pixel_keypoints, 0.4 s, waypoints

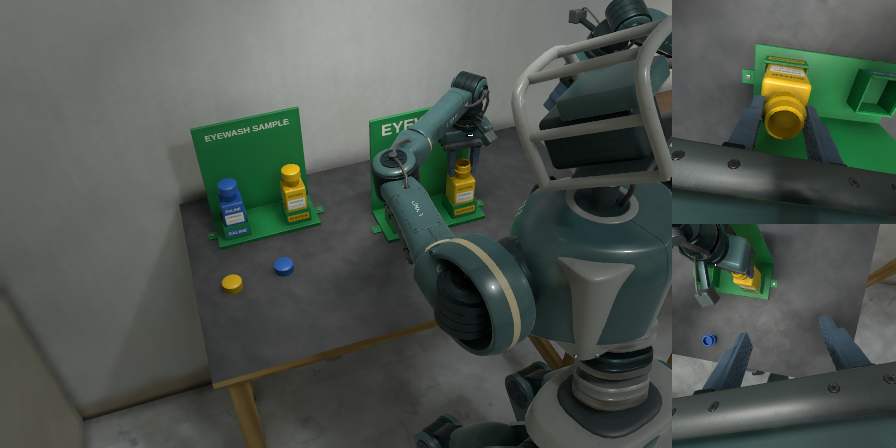R 455 -255 1223, -21 47 86, 78 -44 44, 73. L 292 -128 1423, 6 75 66, -98 18 -11, 41. Base. Camera 997, -6 -75 -66

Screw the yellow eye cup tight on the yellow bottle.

R759245500 L628350500609413510639420490 B499500500
